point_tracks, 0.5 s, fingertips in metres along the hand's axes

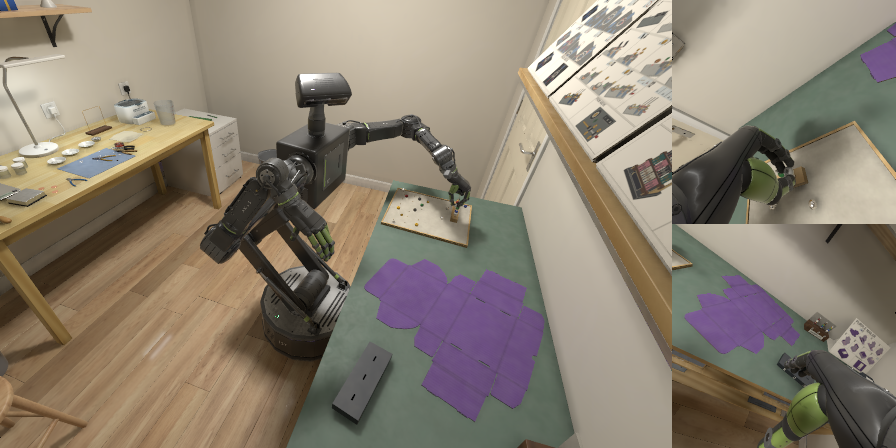R -67 56 895, -6 79 60, 89 32 -32, 96, tips 15 -12 123, 21 106 124, 4 106 125, -13 107 122, -28 104 102. L 503 -87 1376, -6 80 60, -98 -15 10, 8, tips 15 -35 124, 24 -58 125, 6 -58 125, -10 -41 58, -22 -41 52. Base. Camera 835, 6 -80 -60
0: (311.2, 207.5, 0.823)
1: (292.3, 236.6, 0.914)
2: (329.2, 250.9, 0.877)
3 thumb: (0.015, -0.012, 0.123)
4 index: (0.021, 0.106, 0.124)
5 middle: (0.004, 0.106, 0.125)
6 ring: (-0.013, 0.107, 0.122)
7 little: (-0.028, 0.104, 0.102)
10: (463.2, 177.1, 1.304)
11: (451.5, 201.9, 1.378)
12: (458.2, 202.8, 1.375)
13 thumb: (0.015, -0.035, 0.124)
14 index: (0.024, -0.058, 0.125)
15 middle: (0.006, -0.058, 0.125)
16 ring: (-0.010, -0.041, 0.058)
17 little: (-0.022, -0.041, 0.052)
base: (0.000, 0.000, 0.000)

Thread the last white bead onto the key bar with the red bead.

0: (311.3, 206.7, 0.822)
1: (292.3, 236.1, 0.913)
2: (329.3, 250.3, 0.875)
10: (468.5, 162.6, 1.375)
11: (458.1, 187.0, 1.448)
12: (462.7, 187.6, 1.446)
13 thumb: (0.016, -0.043, 0.122)
14 index: (0.024, -0.055, 0.124)
15 middle: (0.006, -0.055, 0.124)
16 ring: (-0.011, -0.042, 0.058)
17 little: (-0.021, -0.040, 0.053)
